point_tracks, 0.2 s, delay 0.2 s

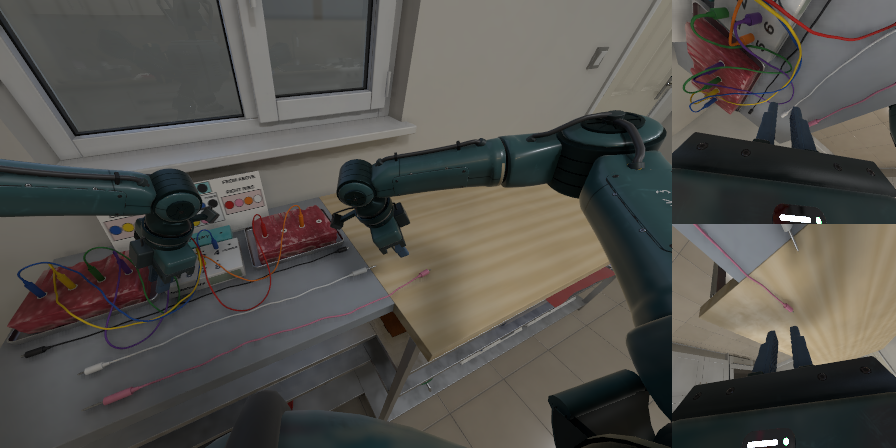R 142 50 539, 52 56 65, -8 -72 69, 19. L -335 108 467, -47 72 51, 69 66 -30, 19. Base. Head -14 39. Camera 514, 0 -78 -63
0: (377.5, 213.9, 0.461)
1: (402.2, 252.9, 0.526)
2: (397.5, 238.9, 0.553)
10: (166.0, 236.2, 0.405)
11: (163.3, 287.4, 0.461)
12: (153.6, 272.4, 0.473)
base: (0.000, 0.000, 0.000)
head: (-0.249, 0.679)

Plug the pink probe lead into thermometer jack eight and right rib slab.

0: (406.2, 225.1, 0.455)
1: (440.4, 256.5, 0.510)
2: (430.3, 244.0, 0.539)
10: (173.1, 252.7, 0.388)
11: (146.8, 307.5, 0.420)
12: (148.0, 288.4, 0.443)
